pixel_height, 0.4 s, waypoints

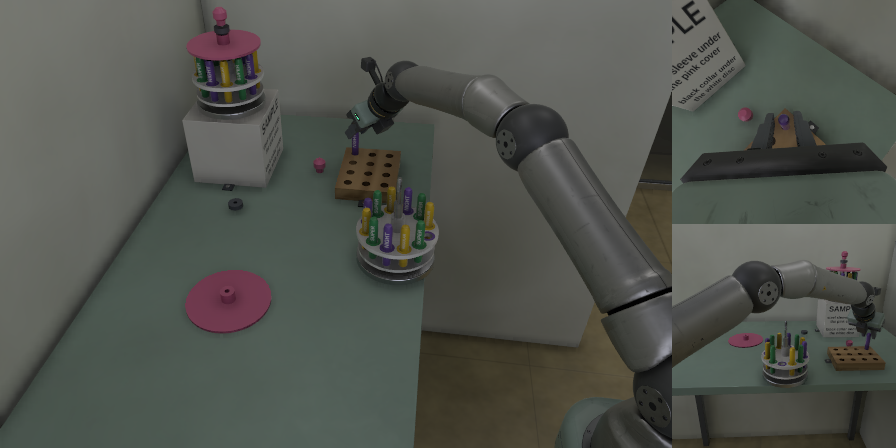R 36 674 1185, -40 77 50, 78 0 62, 27. Base. Camera 767, -1 62 78, 100 2 0

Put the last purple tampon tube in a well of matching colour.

R356127098501500500487
